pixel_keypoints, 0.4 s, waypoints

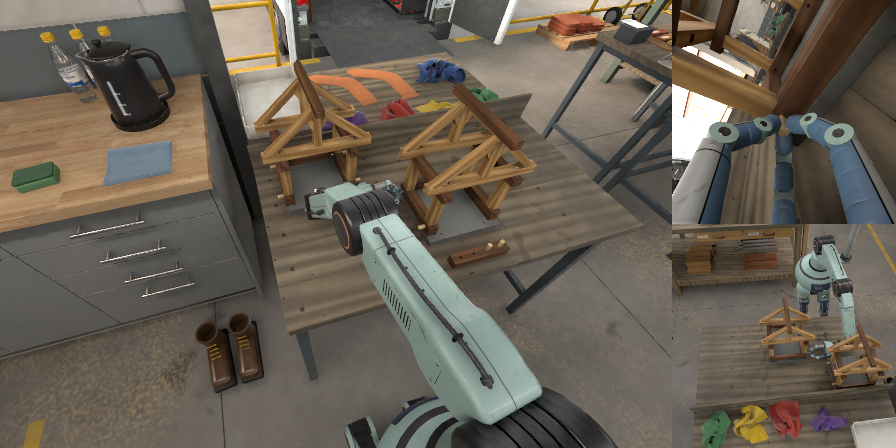R 186 -96 952, 94 -17 29, -12 63 76, 6, tips 0 -12 145, 9 6 146, -9 5 146. Base. Head -17 53. Camera 1526, 0 -61 -80

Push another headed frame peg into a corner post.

R526460502563448506561454499t500503498i495498497m505497497 B500500500
